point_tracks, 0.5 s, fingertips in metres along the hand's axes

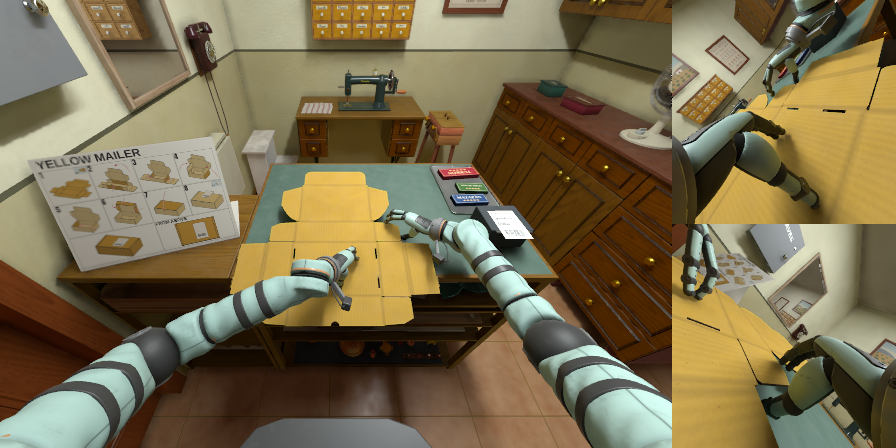R 180 15 743, -48 29 82, -62 -78 -8, 53, tips 12 7 105, 18 72 105, 4 72 105. L 32 128 651, 14 52 84, -49 78 -40, 81, tips 14 10 103, 18 -85 105, 3 -89 105. Base. Head 0 40. Camera 565, 0 -71 -70
0: (424.5, 215.5, 0.644)
1: (400.6, 237.1, 0.746)
2: (386.6, 218.6, 0.740)
3 thumb: (0.012, 0.007, 0.105)
4 index: (0.018, 0.072, 0.105)
5 middle: (0.004, 0.072, 0.105)
10: (341.6, 251.7, 0.550)
11: (337.9, 287.1, 0.631)
12: (355.4, 255.0, 0.671)
13 thumb: (0.014, 0.010, 0.103)
14 index: (0.018, -0.085, 0.105)
15 middle: (0.003, -0.089, 0.105)
base: (0.000, 0.000, 0.000)
head: (-0.002, 0.698)

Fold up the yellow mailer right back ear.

0: (418.9, 215.6, 0.646)
1: (395.8, 237.4, 0.748)
2: (381.6, 218.9, 0.742)
3 thumb: (0.012, 0.007, 0.104)
5 middle: (0.004, 0.071, 0.105)
10: (346.3, 245.6, 0.566)
11: (337.4, 287.0, 0.627)
12: (355.1, 258.3, 0.684)
13 thumb: (0.013, 0.009, 0.104)
14 index: (0.018, -0.089, 0.104)
15 middle: (0.003, -0.090, 0.105)
head: (0.000, 0.697)
